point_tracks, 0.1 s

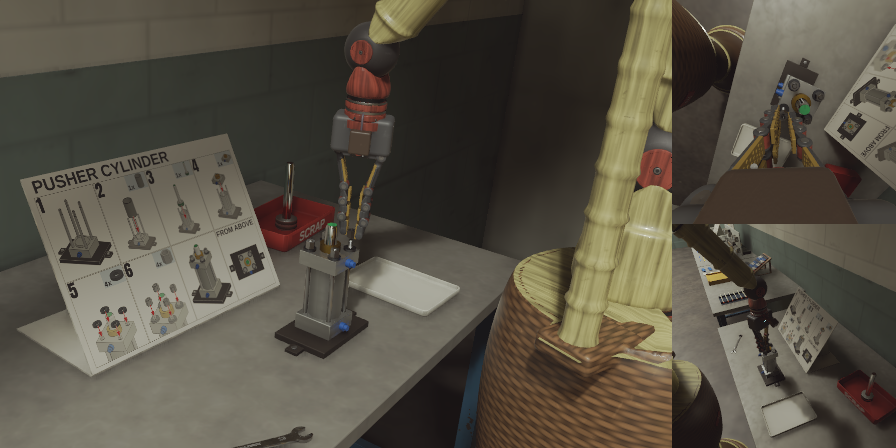R 27 -2 1206, -10 92 37, -99 -14 10, 12. Base. Camera 641, 9 -92 -37
0: (359.8, 150.6, 1.162)
1: (361.6, 223.2, 1.204)
2: (342.1, 220.4, 1.207)
base: (0.000, 0.000, 0.000)

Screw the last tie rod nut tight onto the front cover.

0: (359.5, 153.1, 1.161)
1: (359.8, 225.2, 1.205)
2: (343.2, 222.8, 1.208)
